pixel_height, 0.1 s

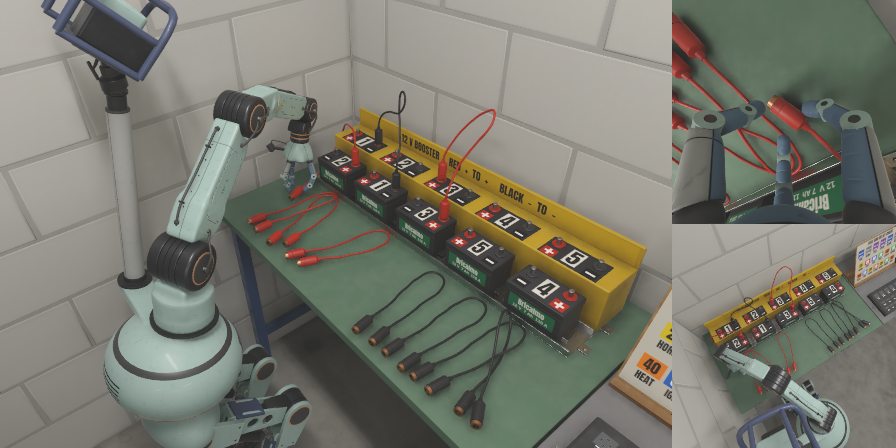R -180 905 1403, -17 97 -20, 60 26 75, 49, tips 0 -33 146, 28 16 146, -28 16 146. Base. Camera 949, -3 61 80, 100 5 0

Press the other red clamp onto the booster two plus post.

R294189027500500500501t500500500i500500500m500500500 B500500500
